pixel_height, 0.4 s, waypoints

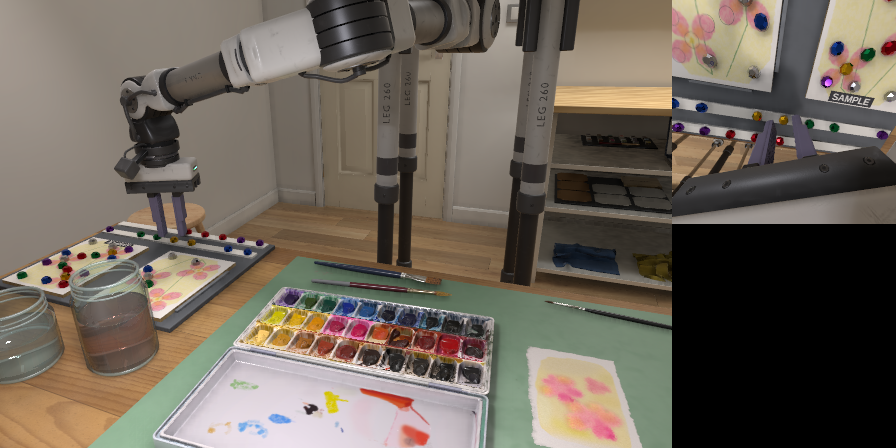R -296 314 777, 1 100 1, -100 1 0, 24. Base. Camera 350, -1 37 93, 100 3 0

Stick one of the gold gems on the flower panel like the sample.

R172233026499501501476 B500500500
